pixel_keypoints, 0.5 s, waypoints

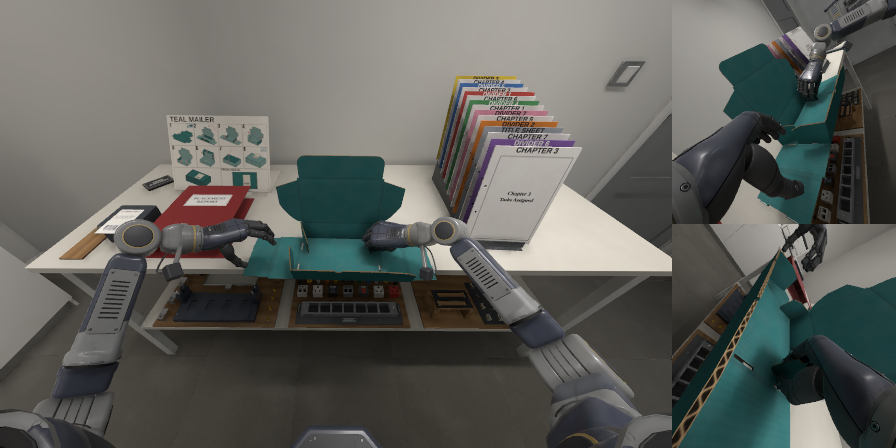R 120 75 697, -14 36 92, -96 -27 -4, 0, tips 17 46 120, 20 59 124, 4 58 124, -13 57 121, -28 59 109. L -204 74 583, 38 54 75, -75 66 -9, 77, tips 15 -1 124, 21 -93 126, 4 -93 125, -12 -94 121, -28 -95 107. Base. Head 0 41. Camera 1330, 0 -75 -66

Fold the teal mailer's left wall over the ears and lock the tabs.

R549523522540542518534539518t500504499i501494499m500498499r501498499l500498499 L371533619399576607425549547t500500500i500499500m500500500r500500500l500500500 B500500500
